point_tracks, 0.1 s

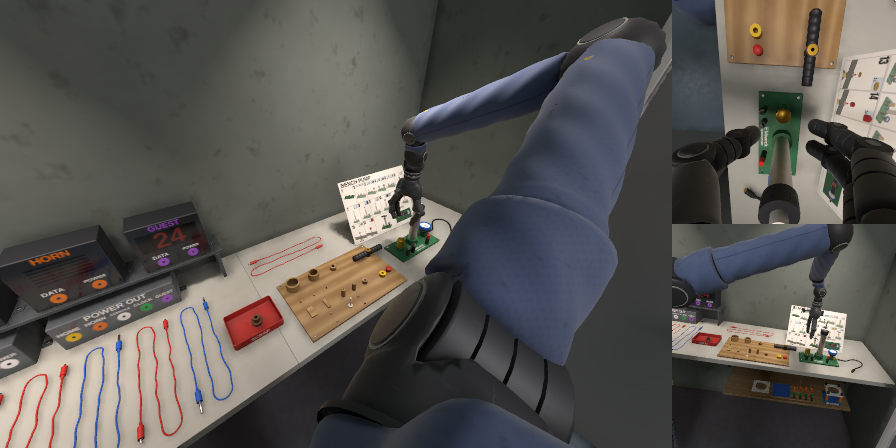R 286 -27 998, 1 83 56, -58 -45 68, 60, tips 0 -42 176, 15 41 178, -15 41 178. Base. Head -57 33. Camera 700, 0 -83 -55
0: (408.1, 190.4, 0.931)
1: (411.1, 220.7, 0.971)
2: (396.2, 212.4, 1.025)
3: (0.000, -0.042, 0.176)
4: (0.015, 0.041, 0.178)
5: (-0.015, 0.041, 0.178)
base: (0.000, 0.000, 0.000)
head: (-1.001, 0.579)

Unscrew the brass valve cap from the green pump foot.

0: (407.2, 200.1, 0.958)
1: (410.0, 229.3, 0.997)
2: (395.5, 220.7, 1.052)
4: (0.015, 0.040, 0.178)
